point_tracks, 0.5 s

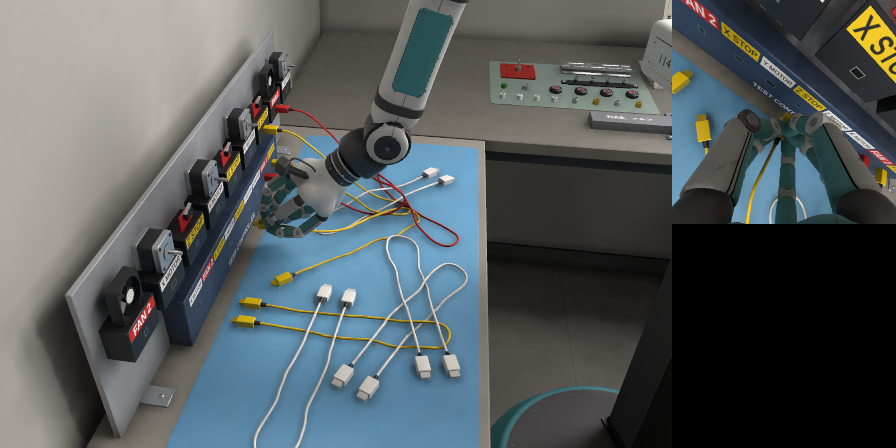R -110 -8 1067, -75 50 44, 30 -34 89, 5, tips 0 -9 142, 8 -2 141, 6 8 143, -3 13 144, -11 -9 144. Camera 688, -1 -81 -59
0: (322.3, 180.7, 1.015)
1: (267.0, 220.9, 1.056)
2: (272.8, 216.0, 1.079)
3: (0.000, -0.009, 0.142)
4: (0.008, -0.002, 0.141)
5: (0.006, 0.008, 0.143)
6: (-0.003, 0.013, 0.144)
7: (-0.011, -0.009, 0.144)

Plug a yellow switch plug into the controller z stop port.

0: (315.0, 185.5, 1.023)
1: (260.8, 222.7, 1.071)
2: (267.5, 217.9, 1.092)
3: (0.000, 0.004, 0.133)
4: (-0.012, 0.004, 0.126)
5: (-0.009, -0.011, 0.125)
6: (0.008, -0.011, 0.125)
7: (0.013, 0.005, 0.125)
